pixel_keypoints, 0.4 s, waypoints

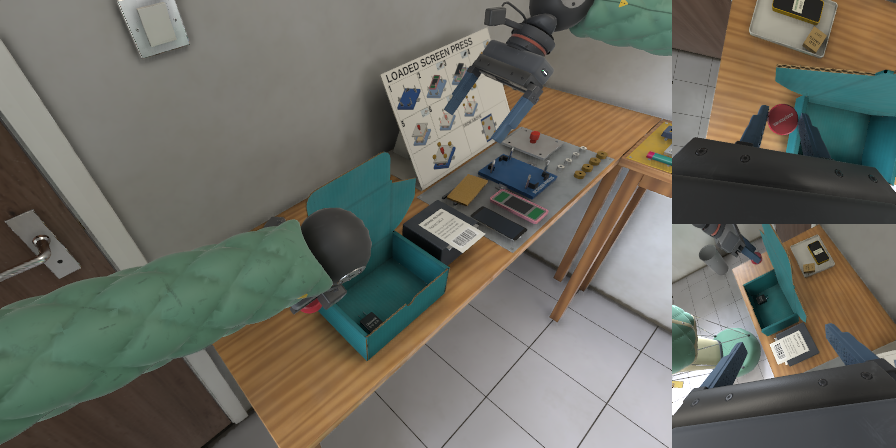R 239 -180 642, -51 79 35, -43 -59 68, 110. L -46 115 614, -20 43 88, 77 -48 42, 42. Base. Camera 639, -9 -73 -68

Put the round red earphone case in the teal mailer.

R684245499664367499612323499 L538521620520549594502580589 B500500500
